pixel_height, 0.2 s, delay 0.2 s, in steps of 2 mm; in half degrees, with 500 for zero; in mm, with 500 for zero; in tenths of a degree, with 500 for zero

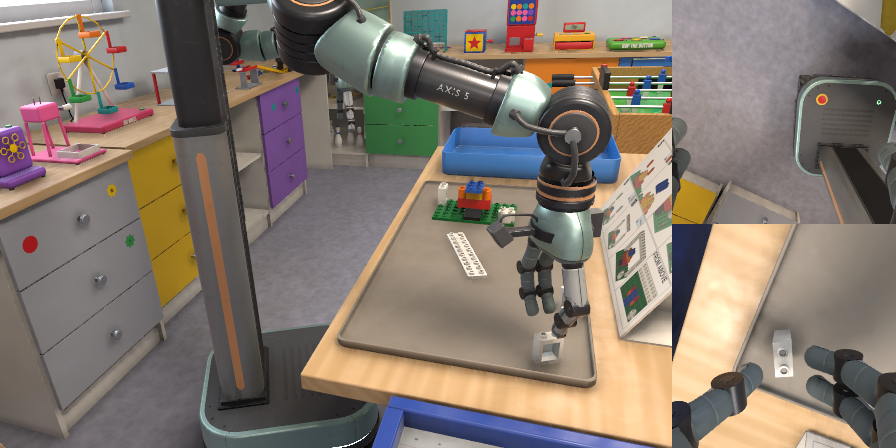R 238 386 546, 0 100 0, -14 0 99, 29, tips 0 -23 146, 12 22 146, -12 23 147. L 10 359 1474, 0 100 0, 12 0 -99, 126, tips 0 75 145, 12 -74 147, -12 -74 147. Base. Camera 1222, -3 42 91, 100 6 0

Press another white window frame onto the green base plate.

R549331404499499501499t500500500i500500500m500500500 L347120431 B500500500
